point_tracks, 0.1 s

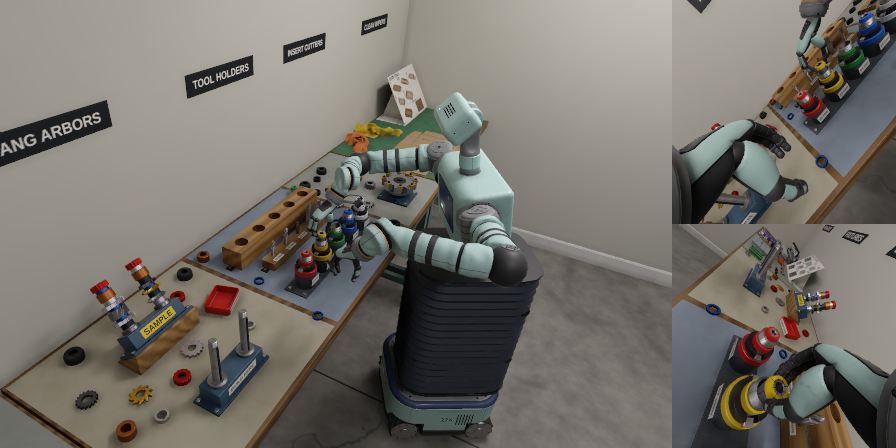R -50 32 1527, -6 84 54, -84 25 -48, 24, tips 13 20 104, 21 57 105, 6 56 105. L 25 138 1258, -6 83 55, 83 34 -43, 40, tips 13 -13 105, 20 -66 105, 5 -66 106. Base. Camera 1002, 6 -84 -55
0: (321.5, 201.3, 1.461)
1: (325.6, 230.8, 1.537)
2: (314.2, 234.4, 1.516)
3: (0.013, 0.020, 0.104)
4: (0.021, 0.057, 0.105)
5: (0.006, 0.056, 0.105)
10: (347.5, 237.6, 1.192)
11: (353.7, 277.9, 1.245)
12: (335.1, 269.3, 1.271)
13: (0.013, -0.013, 0.105)
14: (0.020, -0.066, 0.105)
15: (0.005, -0.066, 0.106)
base: (0.000, 0.000, 0.000)

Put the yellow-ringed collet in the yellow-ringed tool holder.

0: (321.5, 203.1, 1.464)
1: (323.8, 233.1, 1.537)
2: (316.1, 235.5, 1.523)
3: (0.015, 0.036, 0.100)
4: (0.019, 0.047, 0.104)
5: (0.005, 0.050, 0.102)
10: (347.6, 237.6, 1.192)
11: (353.8, 278.0, 1.245)
12: (335.2, 269.3, 1.271)
